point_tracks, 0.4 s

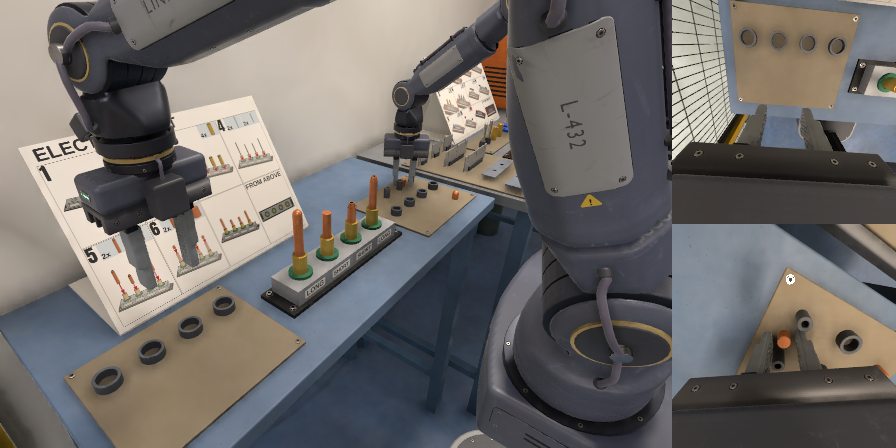R 177 -115 1062, 0 87 50, 99 5 -10, 28. L -186 46 447, 0 87 50, 63 -39 67, 42. Base. Camera 448, 0 -86 -50
0: (406.0, 135.4, 1.002)
1: (392.9, 179.3, 1.064)
2: (411.2, 180.0, 1.060)
10: (141.4, 162.7, 0.388)
11: (192.0, 252.0, 0.468)
12: (141.4, 277.3, 0.427)
base: (0.000, 0.000, 0.000)

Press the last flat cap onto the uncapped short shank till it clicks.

0: (405.9, 135.4, 1.002)
1: (398.2, 179.4, 1.063)
2: (405.8, 179.8, 1.061)
10: (141.5, 162.7, 0.387)
11: (191.9, 252.0, 0.468)
12: (141.4, 277.3, 0.427)
